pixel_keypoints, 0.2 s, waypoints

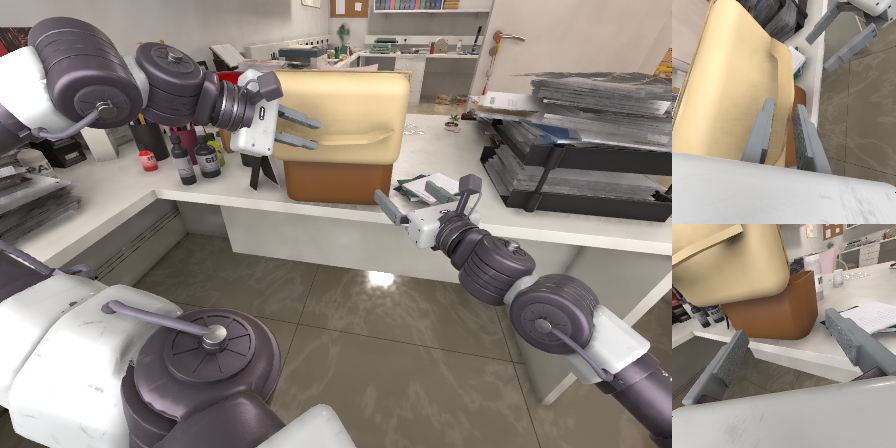R 138 -62 548, -33 -55 77, 94 -19 27, 104. L -33 -153 486, 78 8 62, -15 99 6, 25. Camera 371, 0 -81 -58

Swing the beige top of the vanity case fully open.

R607502500 L408323417477388425481349434
